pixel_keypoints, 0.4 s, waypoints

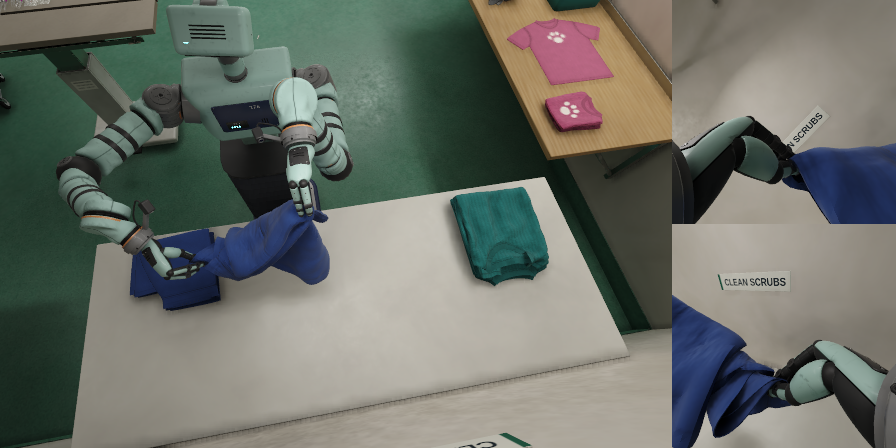R -314 92 714, 70 11 70, 21 91 -35, 0, tips 14 31 105, 19 42 105, 3 37 105. L -61 -25 579, 10 84 53, -13 -51 85, 0, tips 13 -29 105, 18 -41 105, 3 -41 107. Base. Camera 1147, 0 -37 -93

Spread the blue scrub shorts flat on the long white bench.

R294526423353539448352552446t505541473i494472482m502488492 L464395531472479533473487535t505459475i496527483m502517489 B500500500
